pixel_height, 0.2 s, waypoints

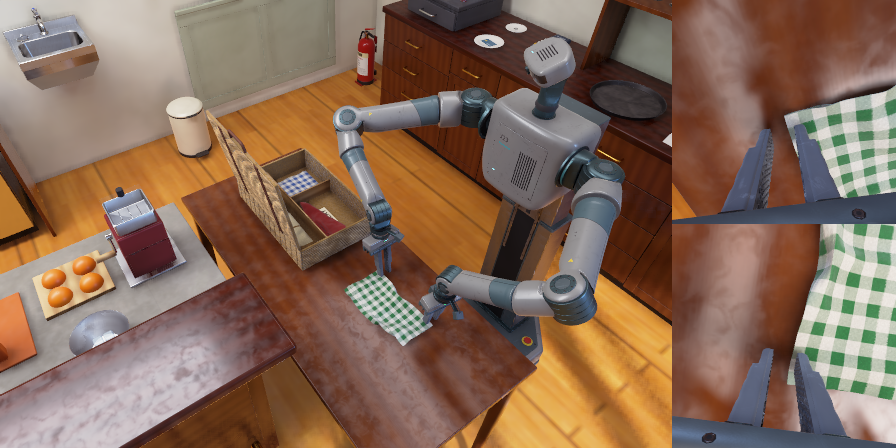R 155 1383 1120, 11 98 -15, -82 0 -58, 24. L 294 1383 918, -9 98 17, -89 0 -46, 24. Base. Camera 1403, -1 71 70, 100 1 0

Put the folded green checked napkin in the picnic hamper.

R385268020500500500502 L432315020500504500502
